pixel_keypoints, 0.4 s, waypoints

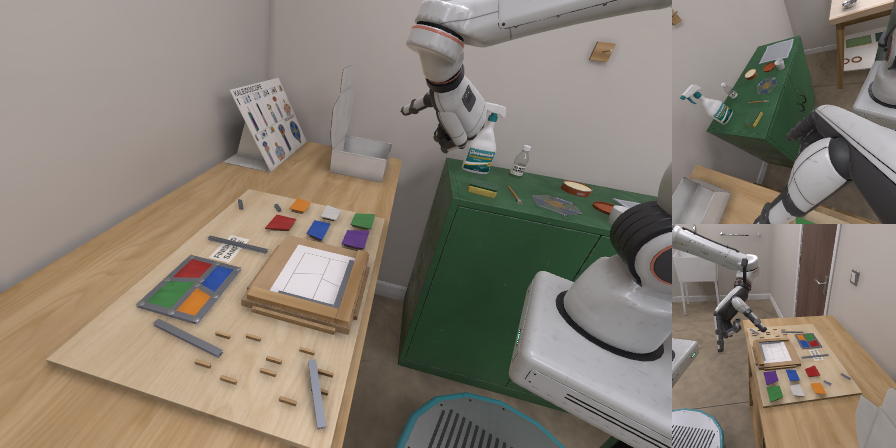R 241 -230 783, -18 9 98, 87 47 12, 97, tips 21 -16 175, 22 143 178, 9 62 106, -14 57 94, -30 55 85. Base. Camera 484, 12 -85 -51

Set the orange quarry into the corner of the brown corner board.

R612396578568399566608435566t500500500i500505498m500500500r500500500l501500499
